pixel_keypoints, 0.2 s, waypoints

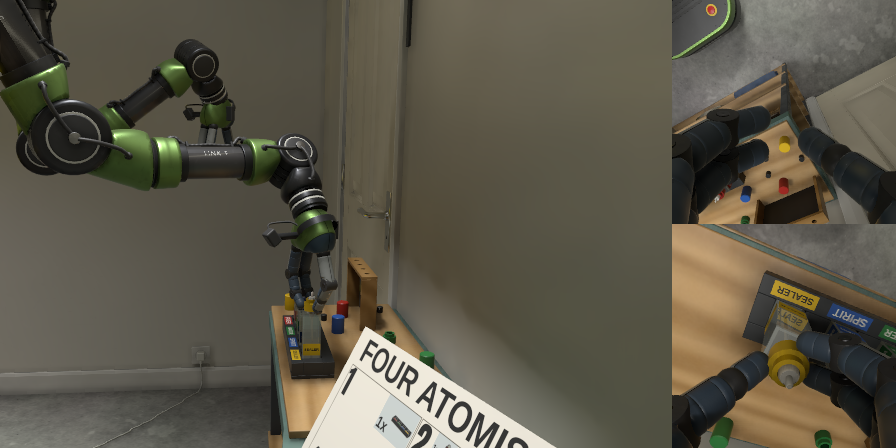R -39 128 1030, -2 98 17, -58 -15 80, 16, tips 0 -17 145, 12 16 146, -12 17 147. L -264 -129 1404, -2 99 17, 44 -14 89, 17, tips 0 18 145, 12 -17 147, -12 -16 146. Base. Camera 1251, 3 -99 -16

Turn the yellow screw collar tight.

R476507500475617503474611495t500509497i500494498m500490497 L382332500388412502376413498t500499500i500500500m500500500 B500500500
